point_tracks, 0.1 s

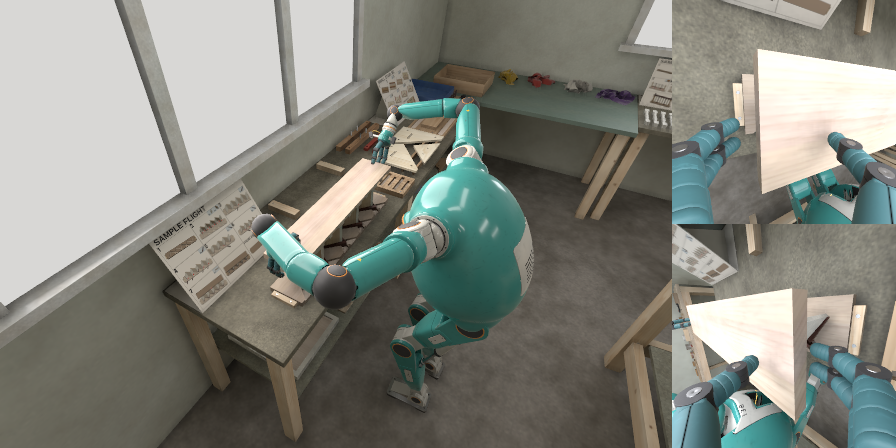R 175 -266 1637, -36 93 2, 37 12 92, 56, tips 0 -36 145, 12 36 147, -12 36 146. L -155 109 1207, 15 43 89, 50 -81 31, 96, tips 0 57 146, 12 -56 146, -12 -56 146. Base. Camera 1064, -1 -76 -65
0: (384.8, 136.8, 1.634)
1: (372.5, 160.0, 1.602)
2: (377.1, 164.7, 1.672)
3: (0.000, -0.036, 0.145)
4: (0.012, 0.036, 0.147)
5: (-0.012, 0.036, 0.146)
10: (276.5, 242.6, 1.100)
11: (296.7, 241.9, 1.225)
12: (277.3, 272.1, 1.189)
13: (0.000, 0.057, 0.146)
14: (0.012, -0.056, 0.146)
15: (-0.012, -0.056, 0.146)
base: (0.000, 0.000, 0.000)

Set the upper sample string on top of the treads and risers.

0: (388.3, 130.7, 1.630)
1: (376.1, 154.0, 1.598)
2: (380.5, 158.9, 1.667)
4: (0.012, 0.035, 0.147)
5: (-0.012, 0.035, 0.146)
10: (273.4, 241.1, 1.070)
11: (294.4, 240.6, 1.195)
12: (274.5, 271.5, 1.159)
13: (0.000, 0.058, 0.145)
